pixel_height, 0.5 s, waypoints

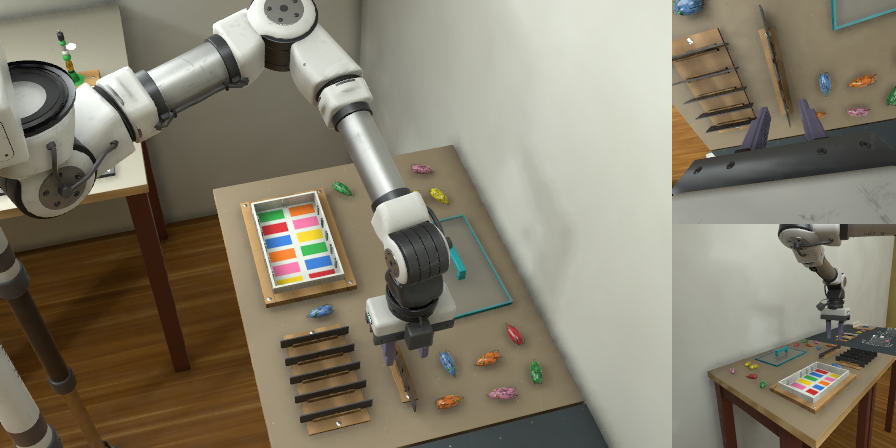R 104 1000 620, 1 100 0, 96 -1 26, 40. Base. Camera 1071, 0 76 65, 100 0 0

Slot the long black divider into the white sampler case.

R400363026500501500480 B500500500
